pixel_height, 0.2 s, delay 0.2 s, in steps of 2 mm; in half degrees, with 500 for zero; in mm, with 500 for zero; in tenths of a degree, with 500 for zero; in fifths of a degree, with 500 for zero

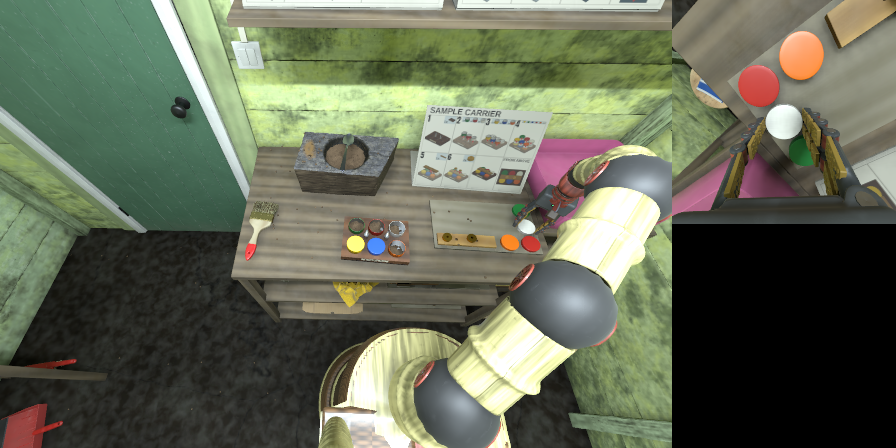R 682 886 510, 0 100 0, -82 0 58, 59. Base. Head 2 60. Camera 1719, 0 86 50, 100 0 0

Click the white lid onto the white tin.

R530221425500500500486 B500500500
